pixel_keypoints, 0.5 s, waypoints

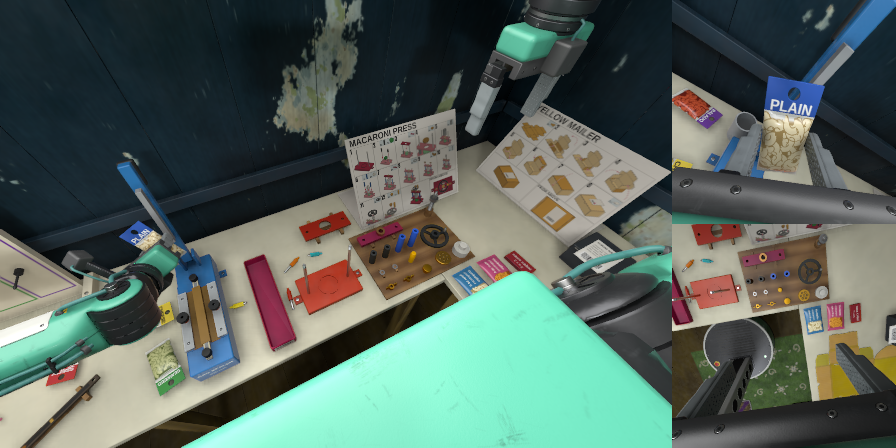R 263 -169 430, -1 62 78, 90 -34 28, 110. L -381 50 582, -35 -38 86, 77 -64 3, 48. Base. Camera 747, 1 -62 -78

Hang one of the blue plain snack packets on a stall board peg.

R711201495633353496693324496 L306581500331520499308548500 B500571499
